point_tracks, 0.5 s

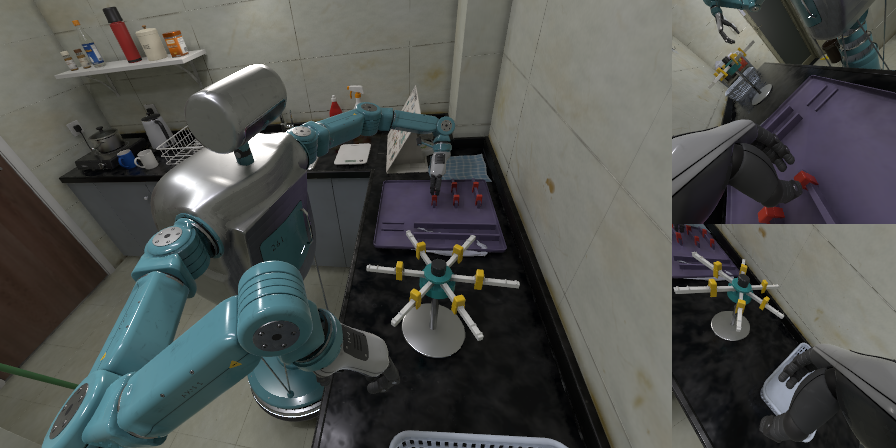R 19 223 448, -12 75 65, 99 6 12, 52, tips 15 14 124, 21 80 125, 4 80 125. L 374 -132 1172, 14 77 63, 24 -64 73, 23, tips 15 -28 125, 24 -65 126, 7 -66 126. Base. Camera 766, -14 -77 -62
0: (363.4, 334.1, 0.370)
1: (323.5, 377.7, 0.443)
2: (372.6, 377.7, 0.452)
3: (0.015, 0.014, 0.124)
4: (0.021, 0.080, 0.125)
5: (0.004, 0.080, 0.125)
10: (436.4, 159.6, 1.097)
11: (434.2, 185.0, 1.188)
12: (434.2, 191.3, 1.156)
13: (0.015, -0.028, 0.125)
14: (0.024, -0.065, 0.126)
15: (0.007, -0.066, 0.126)
base: (0.000, 0.000, 0.000)

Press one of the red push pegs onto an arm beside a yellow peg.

0: (363.3, 334.1, 0.370)
1: (323.4, 377.7, 0.443)
2: (372.6, 377.7, 0.452)
10: (435.7, 163.4, 1.108)
11: (433.9, 188.5, 1.198)
12: (433.8, 194.7, 1.166)
15: (0.007, -0.067, 0.126)
